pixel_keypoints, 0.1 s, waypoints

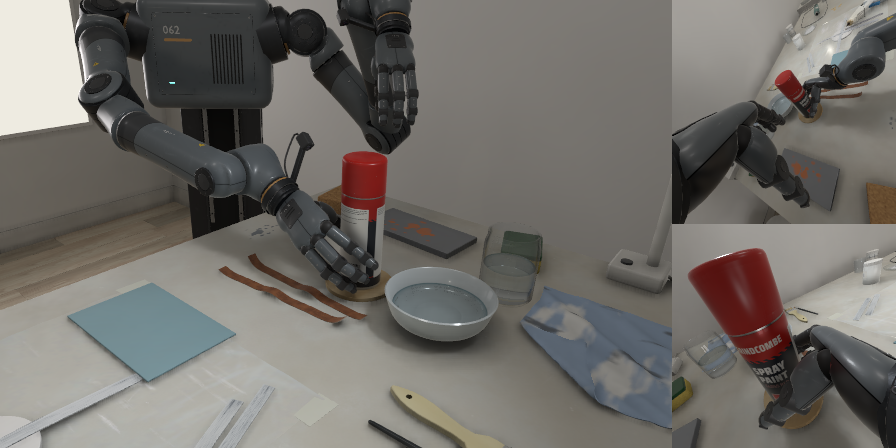R 36 42 806, 79 54 30, 8 39 -92, 96, tips 17 -11 122, 29 102 125, 6 107 124, -18 104 121. L 88 -202 946, -2 92 40, -8 -40 91, 96, tips 17 13 122, 29 -106 123, 6 -107 125, -18 -107 121. Camera 413, 2 -92 -40

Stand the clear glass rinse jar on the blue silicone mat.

R459477499518517500527566500t500497499i500504498m500501500r499503500 L552226500
